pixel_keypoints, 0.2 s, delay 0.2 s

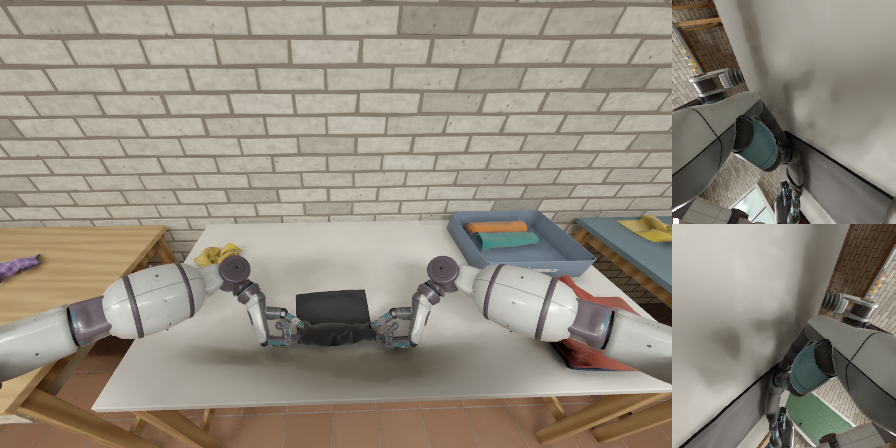R 120 308 695, -91 27 32, 11 89 -44, 0, tips 21 45 153, 24 72 155, 9 54 90. L -106 308 695, 91 27 31, 12 -89 44, 0, tips 19 -48 152, 25 -70 154, 9 -56 81. Base. Head 0 38. Camera 1501, 0 -79 -62

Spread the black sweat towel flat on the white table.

R582649500540649503541664497t501497501i499504500m500500503 L421648500t503498500i500501499m500500500 B500500500
